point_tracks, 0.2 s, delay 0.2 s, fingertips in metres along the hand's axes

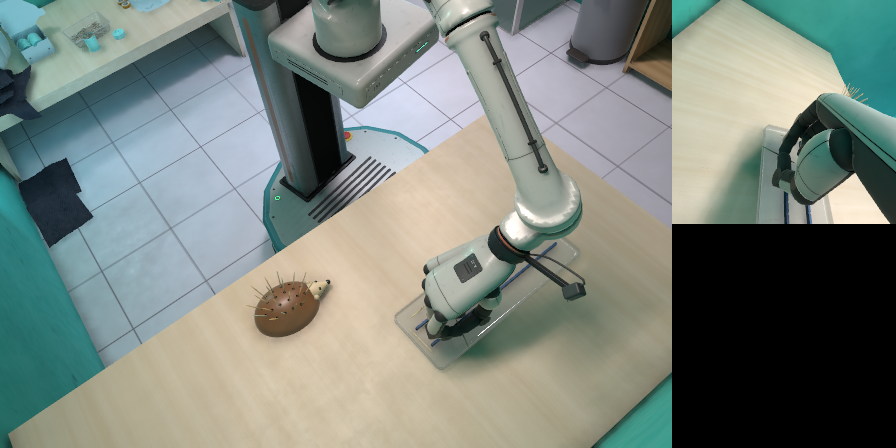R 215 186 963, 13 61 78, -95 30 -8, 0, tips 25 57 154, 27 73 156, 10 62 96, -14 59 86, -30 57 78. Base. Camera 954, -11 -54 -83
0: (461.7, 294.3, 0.869)
1: (463.7, 327.5, 0.963)
2: (453.0, 331.1, 0.962)
3 thumb: (0.025, 0.057, 0.154)
4 index: (0.027, 0.073, 0.156)
5 middle: (0.010, 0.062, 0.096)
6 ring: (-0.014, 0.059, 0.086)
7 little: (-0.030, 0.057, 0.078)
base: (0.000, 0.000, 0.000)

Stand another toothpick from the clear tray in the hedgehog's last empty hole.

0: (456.8, 288.6, 0.868)
1: (460.7, 321.9, 0.963)
2: (450.4, 326.4, 0.961)
3 thumb: (0.026, 0.070, 0.148)
4 index: (0.030, 0.062, 0.150)
5 middle: (0.010, 0.062, 0.095)
6 ring: (-0.014, 0.059, 0.084)
7 little: (-0.030, 0.057, 0.077)
